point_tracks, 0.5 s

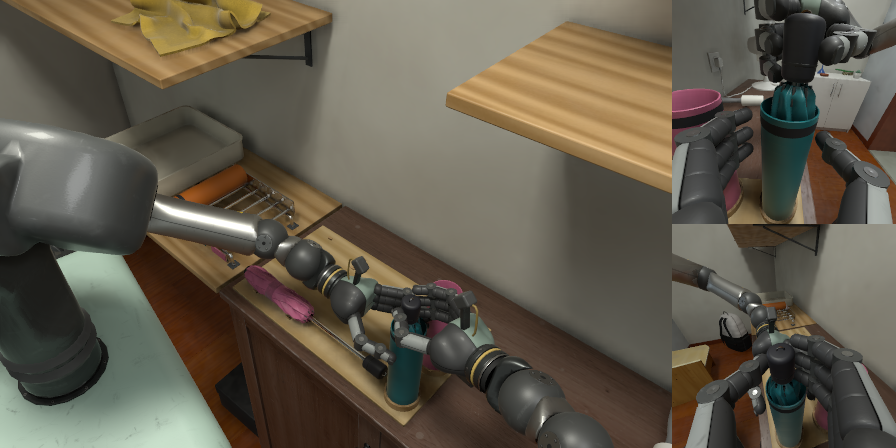R 119 130 832, -49 -36 79, 85 -38 36, 25, tips 0 -24 144, 23 16 146, 0 19 146, -23 17 147. L 114 189 902, 73 53 -43, -67 49 -55, 72, tips 0 46 145, 23 -44 146, 0 -44 146, -23 -44 147. Base. Camera 901, -2 -76 -65
0: (466.1, 350.4, 0.737)
1: (400.7, 314.2, 0.824)
2: (424.3, 301.4, 0.840)
3: (0.000, -0.024, 0.144)
4: (0.023, 0.016, 0.146)
5: (0.000, 0.019, 0.146)
6: (-0.023, 0.017, 0.147)
10: (349.8, 294.7, 0.953)
11: (386.4, 354.0, 0.876)
12: (419.8, 320.4, 0.927)
13: (0.000, 0.046, 0.145)
14: (0.023, -0.044, 0.146)
15: (0.000, -0.044, 0.146)
16: (-0.023, -0.044, 0.147)
base: (0.000, 0.000, 0.000)

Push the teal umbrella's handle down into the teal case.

0: (464.8, 356.4, 0.745)
1: (404.2, 317.8, 0.835)
2: (419.8, 309.3, 0.846)
3: (0.000, -0.018, 0.142)
4: (0.023, 0.011, 0.145)
5: (0.000, 0.017, 0.145)
6: (-0.023, 0.012, 0.145)
10: (353.0, 301.0, 0.960)
11: (384.6, 368.3, 0.905)
12: (417.5, 335.3, 0.955)
14: (0.023, -0.043, 0.146)
